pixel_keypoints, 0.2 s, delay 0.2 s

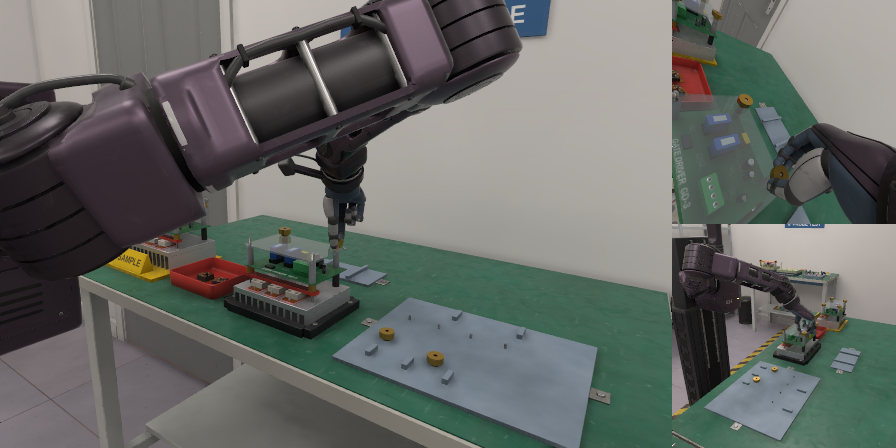R -1 26 731, -2 97 23, 11 -23 97, 13, tips 14 25 104, 20 50 104, 5 52 104, -8 34 50, -18 34 45. Base. Camera 324, 2 -97 -24

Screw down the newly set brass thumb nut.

R500414501495522514503519491t501520493i499493497m500492497r500501498l500500498 B500500500
